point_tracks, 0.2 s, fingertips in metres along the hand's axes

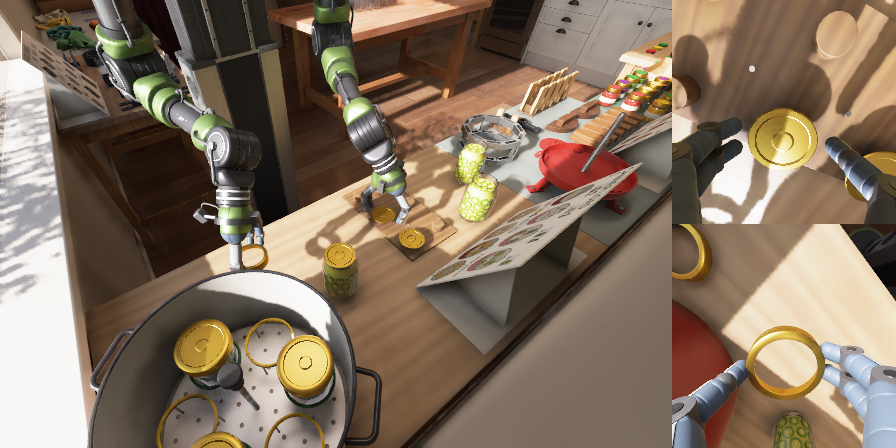R -187 70 671, 1 68 73, 8 -73 68, 64, tips 0 -40 145, 12 41 147, -12 41 146. L 133 -32 849, 1 68 74, 81 42 -40, 79, tips 0 48 145, 12 -48 147, -12 -47 147. Base. Camera 641, -2 -68 -73
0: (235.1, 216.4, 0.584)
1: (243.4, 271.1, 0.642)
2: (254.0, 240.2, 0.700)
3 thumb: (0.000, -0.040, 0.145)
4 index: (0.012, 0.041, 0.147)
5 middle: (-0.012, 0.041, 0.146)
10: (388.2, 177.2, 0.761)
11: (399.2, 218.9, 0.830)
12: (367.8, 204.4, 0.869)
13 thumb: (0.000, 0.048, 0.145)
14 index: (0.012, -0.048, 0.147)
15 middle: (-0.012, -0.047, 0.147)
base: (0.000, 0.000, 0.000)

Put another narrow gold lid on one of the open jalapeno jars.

0: (258.4, 199.8, 0.581)
1: (271.6, 252.8, 0.646)
2: (267.9, 229.0, 0.692)
3 thumb: (0.000, -0.009, 0.137)
4 index: (0.012, 0.015, 0.142)
5 middle: (-0.012, 0.014, 0.142)
10: (388.2, 177.2, 0.761)
11: (399.3, 218.9, 0.830)
12: (367.8, 204.4, 0.869)
13 thumb: (0.000, 0.049, 0.145)
14 index: (0.012, -0.047, 0.147)
